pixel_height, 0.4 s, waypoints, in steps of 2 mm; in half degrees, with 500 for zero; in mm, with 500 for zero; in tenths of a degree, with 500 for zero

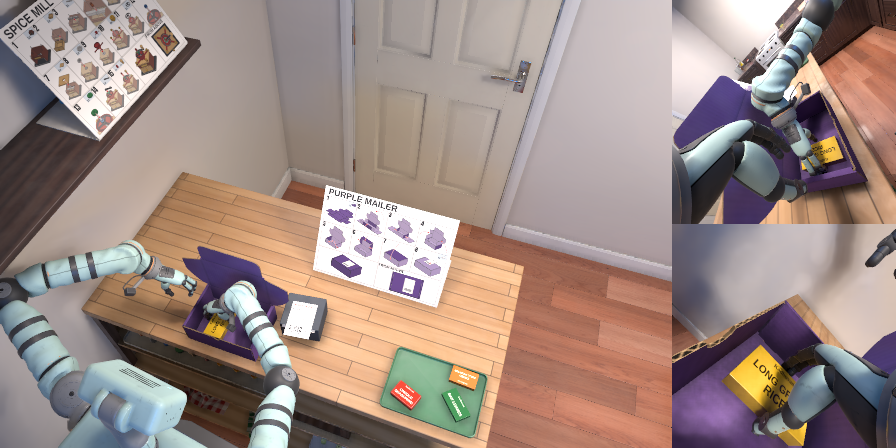R -403 1529 827, 0 100 -1, -93 0 36, 68, tips 13 -1 104, 18 79 105, 3 80 106. L -485 1368 829, 0 100 0, -100 0 -8, 40, tips 12 -13 104, 18 -65 105, 4 -66 105. Base. Camera 2446, -2 79 62, 100 3 0

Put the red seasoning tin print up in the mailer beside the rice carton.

R217310487500502500501t500500500i500500500m500500500 L180292539500500500501t500500500i500500499m500500500 B500500500
